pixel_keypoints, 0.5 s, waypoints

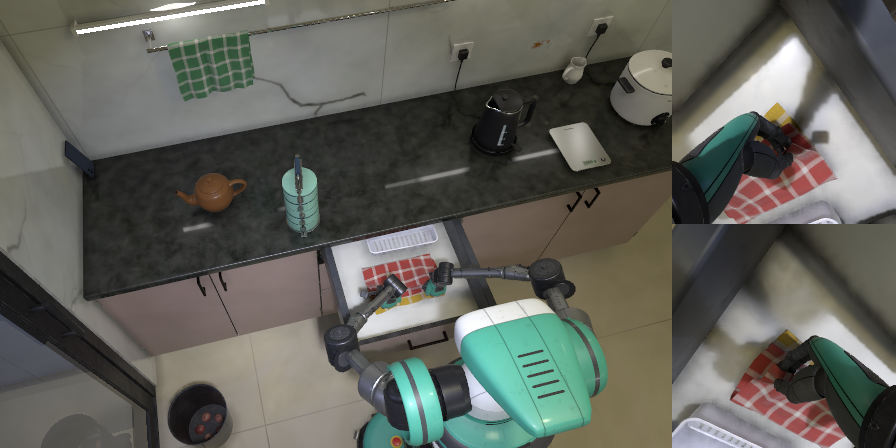R 355 196 1985, -19 -31 93, 16 93 34, 0, tips 16 39 124, 23 53 125, 6 53 125, -10 41 60, -21 40 54. L 159 240 1960, -19 -32 93, -16 -92 -35, 0, tips 16 -42 123, 25 -54 126, 7 -52 123, -10 -41 60, -22 -41 53. Base. Camera 2518, -1 -52 -85

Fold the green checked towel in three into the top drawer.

R606598500594570498594585502t499489500i502512500m500513501r500500506l500500504 L551618500542588498542604502t499513501i499488499m499486502r500501505l501501505
